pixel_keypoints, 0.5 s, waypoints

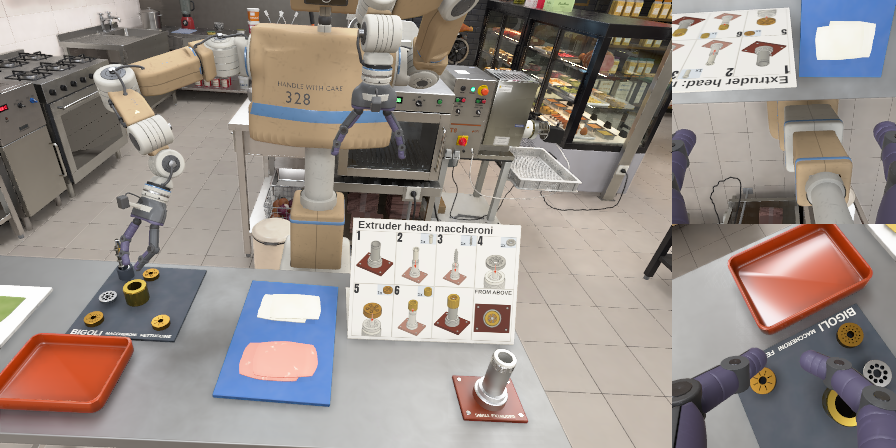R -459 85 914, -29 95 -8, -87 -23 44, 24, tips 0 -21 146, 0 19 146. L 72 -160 889, -5 85 53, -100 -5 -2, 126, tips 0 75 146, 0 -74 147. Base. Camera 766, 6 -85 -53

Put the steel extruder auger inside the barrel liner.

R288441590281511632278498645t500499500i500501500 L537308500 B500500500
